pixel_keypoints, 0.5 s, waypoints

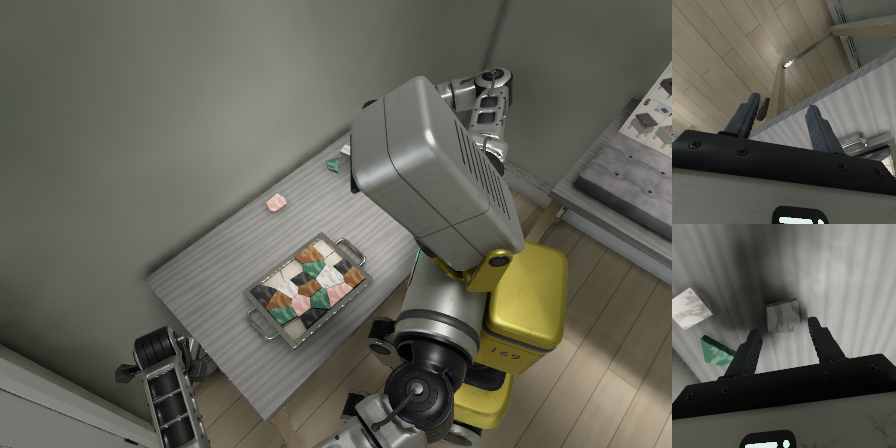R 98 -157 1248, 0 58 82, 75 54 -38, 59. L -287 325 852, 0 58 81, 3 -81 58, 59. Base. Camera 1766, 0 -58 -82

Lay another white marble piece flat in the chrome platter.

R535381511526420504536429517 L340710500
